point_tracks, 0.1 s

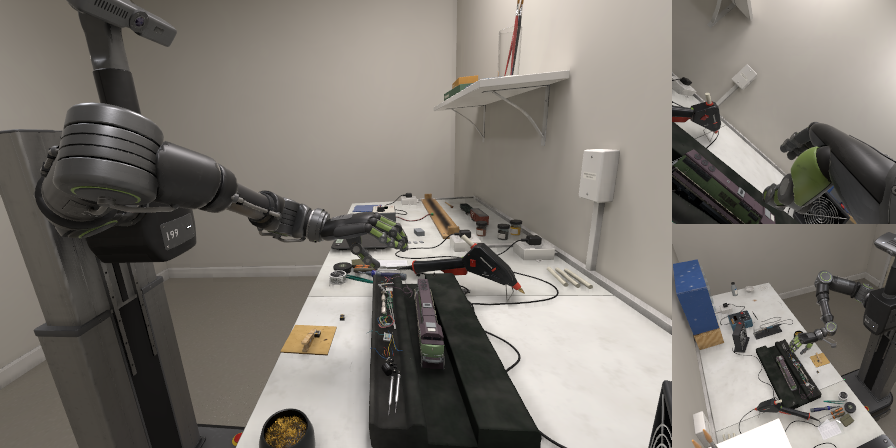R 99 53 600, 66 75 7, 72 -61 -33, 52, tips 16 16 114, 25 84 113, 7 84 114, -11 85 111, -28 83 97. Camera 391, -8 -96 -25
0: (345.3, 203.7, 0.592)
1: (372.3, 261.7, 0.612)
2: (401.6, 239.9, 0.589)
3: (0.016, 0.016, 0.114)
4: (0.025, 0.084, 0.113)
5: (0.007, 0.084, 0.114)
6: (-0.011, 0.085, 0.111)
7: (-0.028, 0.083, 0.097)

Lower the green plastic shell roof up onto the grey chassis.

done
